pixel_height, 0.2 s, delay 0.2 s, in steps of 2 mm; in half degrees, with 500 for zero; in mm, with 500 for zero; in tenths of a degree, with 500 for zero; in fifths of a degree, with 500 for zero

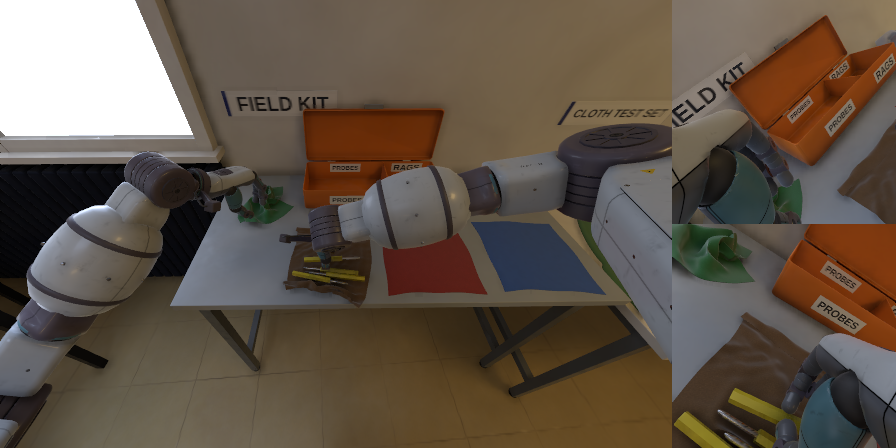R -27 591 438, -2 99 -10, 10 10 99, 0, tips 24 43 133, 27 72 136, 9 56 79. L -229 443 512, 11 97 23, -41 25 -88, 29, tips 21 -33 153, 30 -83 155, 6 -83 155. Base. Head 0 45. Camera 1446, 0 71 71, 100 0 0

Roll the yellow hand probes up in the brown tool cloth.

R327259426500500500499t500504498i501495497m500500500 L253205502500500500501t500499500i500501500m500501500 B500500500
